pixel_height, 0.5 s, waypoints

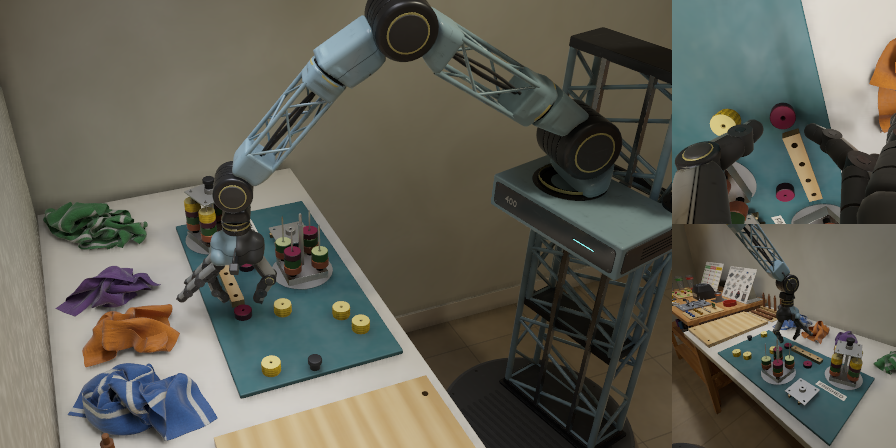R -213 1032 1294, -2 100 1, -100 -2 2, 52, tips 0 -39 176, 30 125 157, 0 37 178, -30 120 161. Camera 1104, 0 55 84, 100 0 0

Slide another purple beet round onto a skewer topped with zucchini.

R241306036500500500486t500508500i500500501m500492500r500505496
